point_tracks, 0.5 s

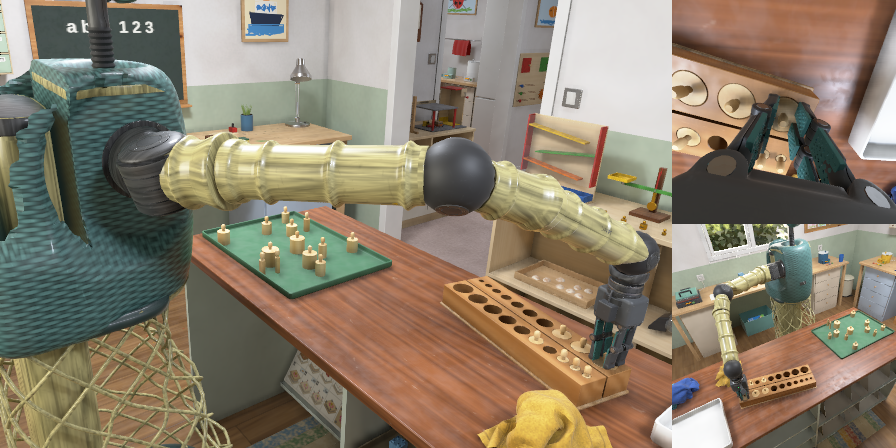R 565 271 1153, -4 93 36, 42 34 -84, 24. Base. Camera 727, 3 -93 -36
0: (619.9, 302.4, 1.110)
1: (598.1, 347.6, 1.171)
2: (615.7, 359.0, 1.134)
base: (0.000, 0.000, 0.000)

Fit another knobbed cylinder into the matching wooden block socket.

0: (618.7, 301.3, 1.111)
1: (597.1, 346.6, 1.172)
2: (614.7, 357.9, 1.135)
